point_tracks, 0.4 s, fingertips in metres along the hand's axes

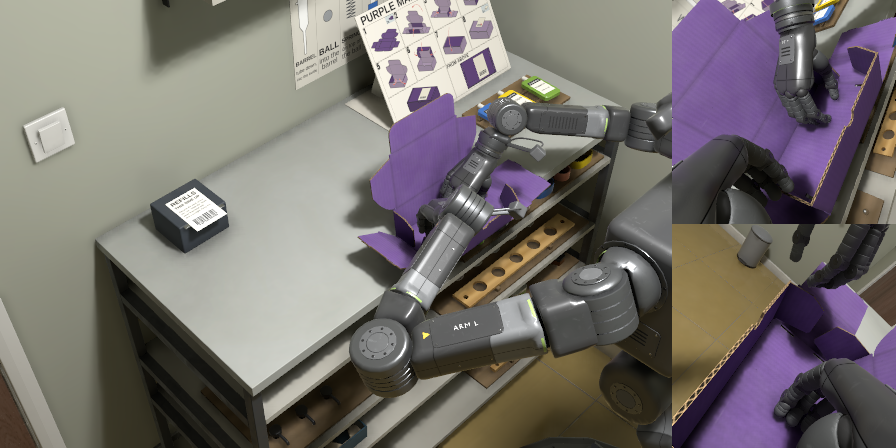R 284 -25 1856, 0 72 70, -74 47 -49, 32, tips 15 23 124, 21 70 125, 4 69 125, -12 70 122, -27 72 109. L 213 36 1681, -5 69 72, 14 72 -68, 33, tips 15 -23 125, 21 -71 125, 4 -71 125, -12 -71 121, -27 -74 109. Base. Camera 2177, -3 -73 -68
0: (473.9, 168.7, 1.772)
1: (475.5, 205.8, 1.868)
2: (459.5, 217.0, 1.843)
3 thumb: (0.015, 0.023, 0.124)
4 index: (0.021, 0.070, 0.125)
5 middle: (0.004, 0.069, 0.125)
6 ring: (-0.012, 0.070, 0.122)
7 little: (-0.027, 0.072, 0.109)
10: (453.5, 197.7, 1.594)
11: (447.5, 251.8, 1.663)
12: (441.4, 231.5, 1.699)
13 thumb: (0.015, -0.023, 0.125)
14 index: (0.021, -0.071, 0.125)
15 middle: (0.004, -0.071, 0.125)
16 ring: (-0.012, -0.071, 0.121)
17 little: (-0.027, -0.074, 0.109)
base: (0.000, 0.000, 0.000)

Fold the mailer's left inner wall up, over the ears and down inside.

0: (474.5, 173.9, 1.783)
1: (473.2, 212.9, 1.874)
2: (463.2, 219.9, 1.858)
3 thumb: (0.016, 0.033, 0.123)
4 index: (0.021, 0.064, 0.124)
5 middle: (0.004, 0.067, 0.125)
6 ring: (-0.013, 0.071, 0.122)
7 little: (-0.027, 0.073, 0.109)
10: (452.2, 196.8, 1.596)
11: (446.3, 250.9, 1.665)
12: (440.3, 230.7, 1.701)
13 thumb: (0.015, -0.022, 0.125)
15 middle: (0.004, -0.072, 0.125)
16 ring: (-0.012, -0.072, 0.121)
